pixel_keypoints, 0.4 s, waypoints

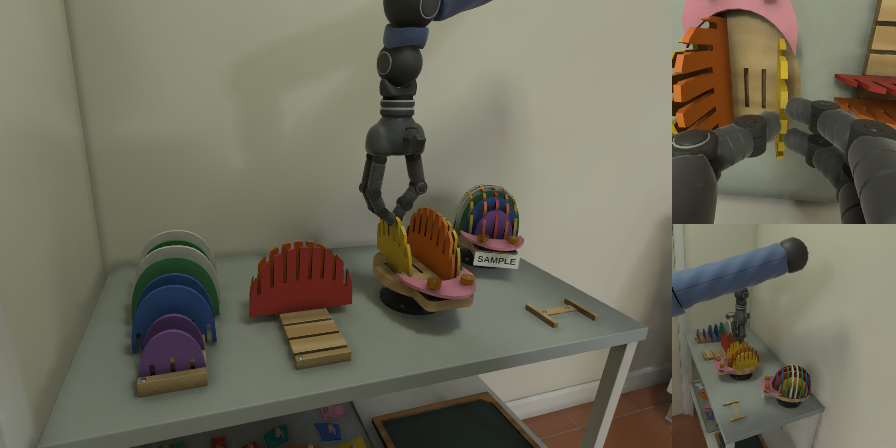R 107 -24 779, 0 94 33, -95 10 -29, 0, tips 0 -13 176, 15 10 178, -15 10 177. Camera 1216, 5 -95 -32

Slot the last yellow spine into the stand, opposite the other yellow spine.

R557388500557481500548483500t500520490i500483492m500484493
